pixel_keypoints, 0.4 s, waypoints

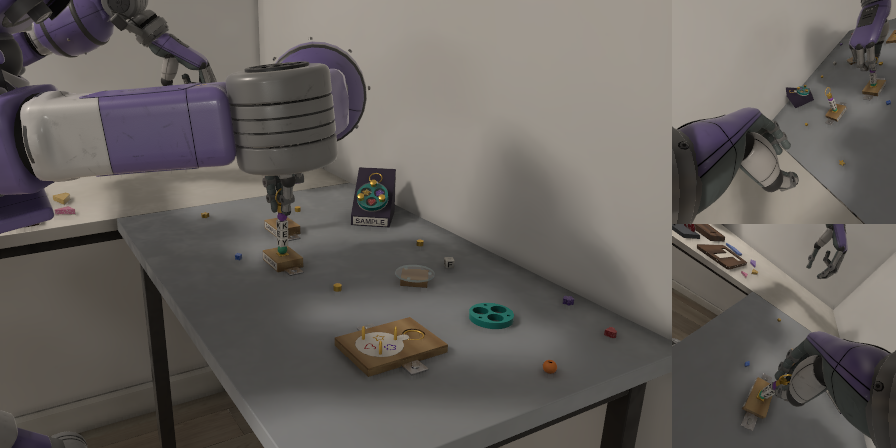R -82 -29 1016, 0 95 33, -42 -29 86, 5, tips 14 38 124, 24 58 125, 6 57 125, -10 40 61. L -280 -225 1258, 0 94 34, -100 3 -9, 36, tips 15 -21 125, 24 -72 125, 6 -72 125, -10 -40 66. Base. Camera 1214, 0 -94 -34

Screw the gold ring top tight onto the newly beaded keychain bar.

R443356499443472501448467498t503514495i499493498m500493497r500501495 L350227500337324500370324500t500499500i500500500m500500500r500500500
